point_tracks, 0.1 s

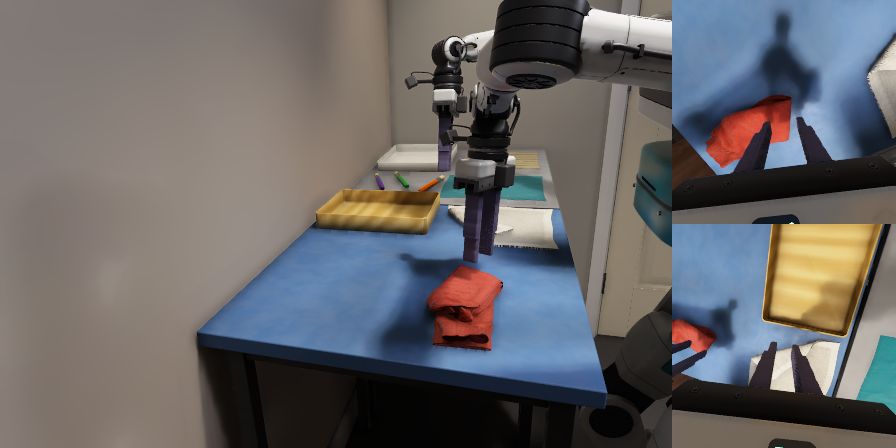R 254 -136 1120, -1 99 10, 34 -9 94, 26. L 254 48 852, -1 97 26, 69 -18 70, 46. Base. Camera 416, -7 -94 -34
0: (445.4, 112.9, 1.107)
1: (442.3, 164.9, 1.098)
2: (444.7, 165.3, 1.142)
10: (483.5, 183.8, 0.821)
11: (486.4, 246.2, 0.875)
12: (468.5, 254.4, 0.829)
base: (0.000, 0.000, 0.000)

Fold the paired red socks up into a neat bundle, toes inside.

10: (487.0, 198.9, 0.825)
11: (490.1, 260.3, 0.878)
12: (470.7, 268.8, 0.834)
